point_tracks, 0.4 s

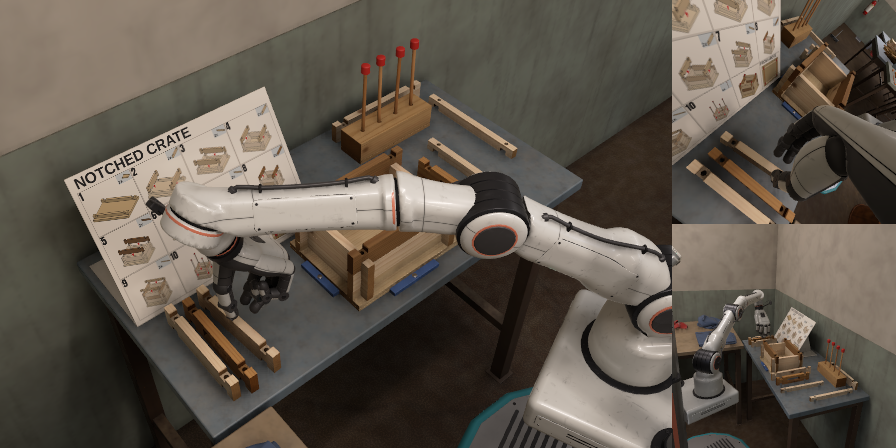R -162 139 1289, -16 81 57, 66 -34 67, 21, tips 21 45 176, 34 88 178, 9 88 178, -14 57 94, -30 56 85. Base. Camera 1925, 0 -69 -72
0: (247.4, 248.8, 1.221)
1: (232.0, 308.5, 1.275)
2: (249.7, 298.7, 1.303)
3: (0.021, 0.045, 0.176)
4: (0.034, 0.088, 0.178)
5: (0.009, 0.088, 0.178)
6: (-0.014, 0.057, 0.094)
7: (-0.030, 0.056, 0.085)
base: (0.000, 0.000, 0.000)

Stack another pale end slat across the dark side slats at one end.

0: (246.9, 255.7, 1.232)
1: (229.9, 314.5, 1.285)
2: (247.8, 305.5, 1.313)
